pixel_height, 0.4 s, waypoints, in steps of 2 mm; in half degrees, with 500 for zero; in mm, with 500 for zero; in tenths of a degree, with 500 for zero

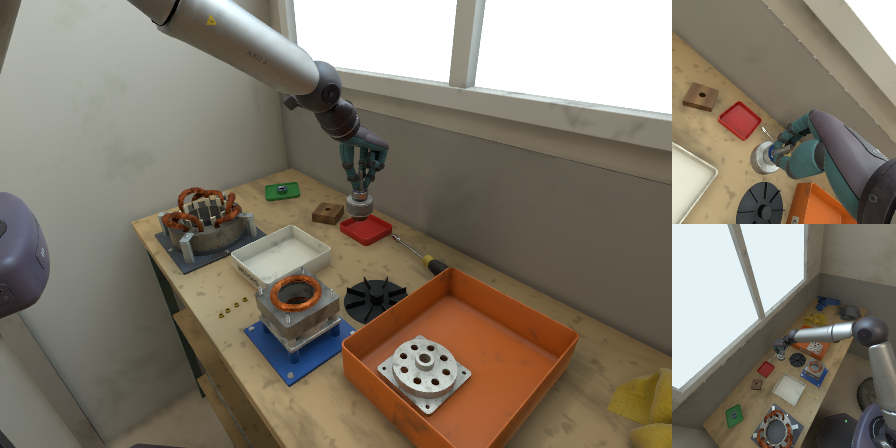R 32 327 709, -1 100 0, 70 1 72, 5, tips 16 37 124, 24 56 126, 6 56 125, -10 43 56, -22 42 51. Base. Camera 1360, -3 51 86, 100 5 0

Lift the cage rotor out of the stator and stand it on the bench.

R363204486500500499495t502523490i497486494m499489494r500500500l501500501 B500500500
